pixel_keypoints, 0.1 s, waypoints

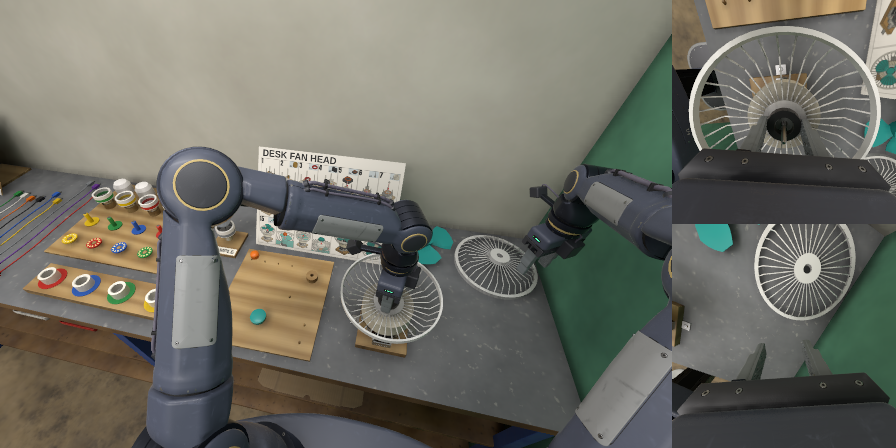R 450 92 668, 0 70 71, 95 -22 22, 52. L 118 160 649, 0 70 71, 37 -66 65, 47. Base. Camera 712, 0 -70 -71

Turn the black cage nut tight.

R724504499683565500708553500 L560558500556592495549623506 B501500500
